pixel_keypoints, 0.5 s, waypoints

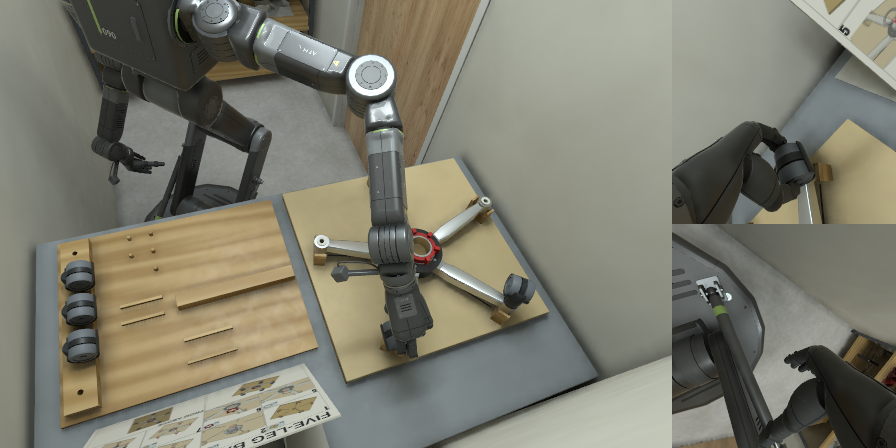R -677 -212 1587, 70 4 71, -71 12 70, 96, tips 15 -12 123, 21 106 124, 4 106 125, -12 107 122, -28 104 102. L 131 221 861, 13 49 86, -22 -83 51, 43, tips 15 -17 124, 24 -75 125, 7 -75 125, -10 -43 56, -22 -42 51. Base. Camera 1776, 11 -54 -84

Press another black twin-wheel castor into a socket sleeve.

R285407500326409500313419500t500500500i500500500m500500500r500500500l500500500 L564632496560640495568679498t500501500i500499500m500499500r500500500l501501501 B500500500
